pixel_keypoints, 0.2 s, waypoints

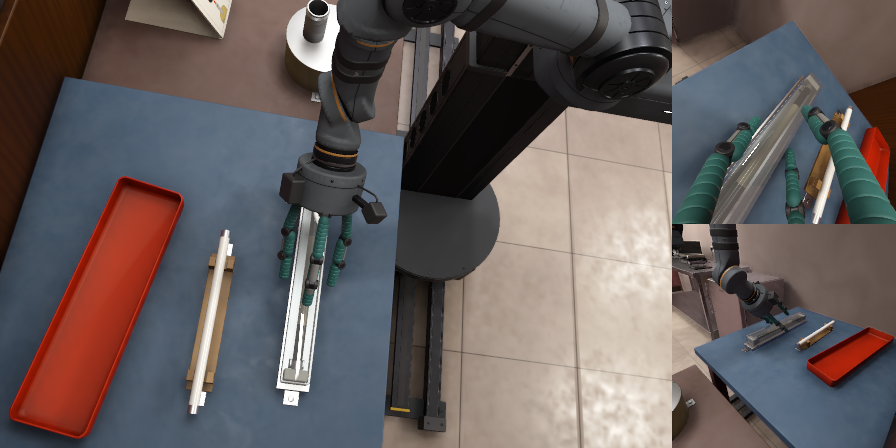R -43 91 879, -20 89 41, 3 42 -91, 73. Camera 1754, 16 -33 -93

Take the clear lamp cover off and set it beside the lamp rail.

R486482502472568489471601517
